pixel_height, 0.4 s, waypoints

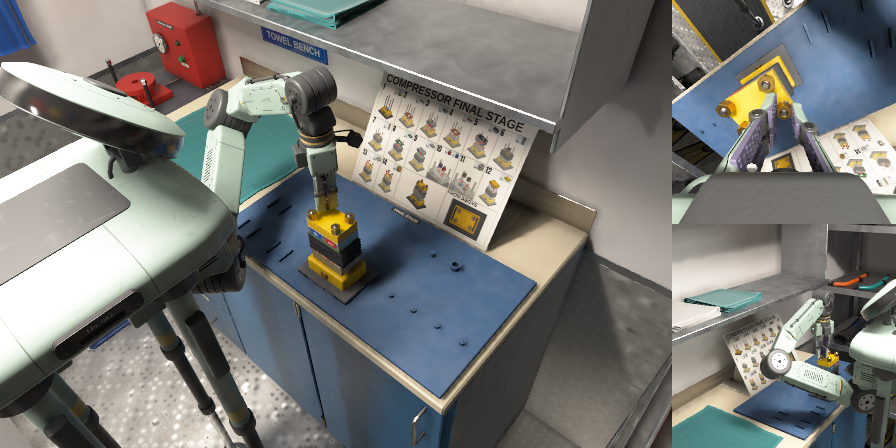R -83 699 789, 0 100 0, -26 0 96, 17. Base. Camera 912, -6 70 71, 100 9 0

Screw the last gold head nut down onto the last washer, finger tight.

R325197213500500500515 B500500500
